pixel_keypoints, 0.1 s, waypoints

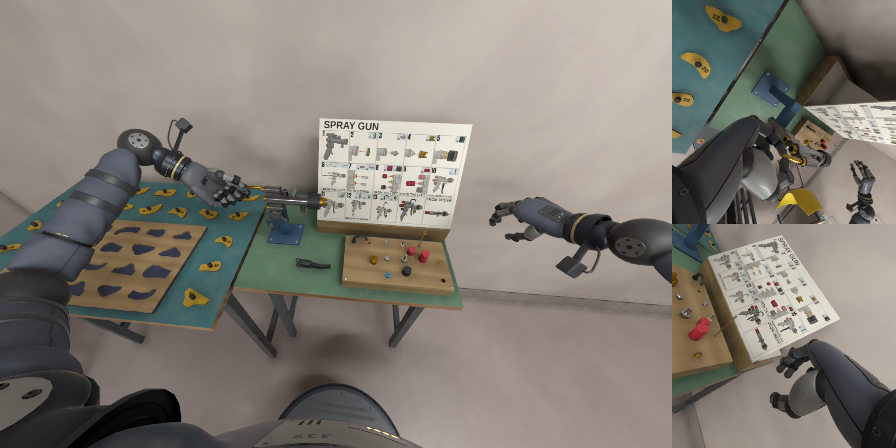R 419 11 561, 4 31 95, -51 -81 28, 30, tips 15 24 125, 24 69 126, 6 69 125, -10 40 66, -22 39 59. L -213 -82 544, 97 21 -11, 0 -46 -89, 0, tips 18 -36 106, 19 -53 108, 7 -44 65, -10 -42 58, -21 -42 52. Base. Camera 1394, 0 -67 -74

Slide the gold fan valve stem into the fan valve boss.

R705479501674519498657491502t500500500i499501500m500500500r500500500l500500500 L370434500413445499416453499t501496499i501504498m500500500r500501501l500500500
